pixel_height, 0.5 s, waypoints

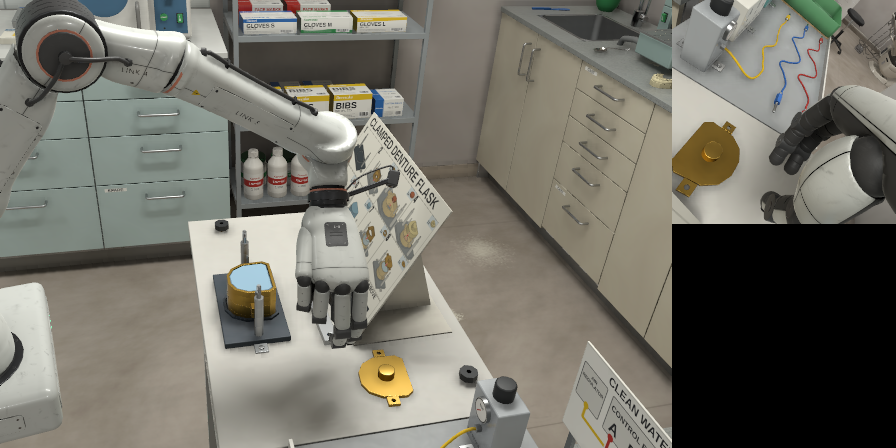R 47 720 868, -3 100 1, 17 1 -99, 32, tips 22 40 176, 33 93 178, 9 94 177, -14 57 93, -30 56 84. Base. Camera 824, 3 52 85, 100 -6 0

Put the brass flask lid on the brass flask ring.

R387352055499441497505t500497501i500502500m499502501r500500501l501500501 B500500500
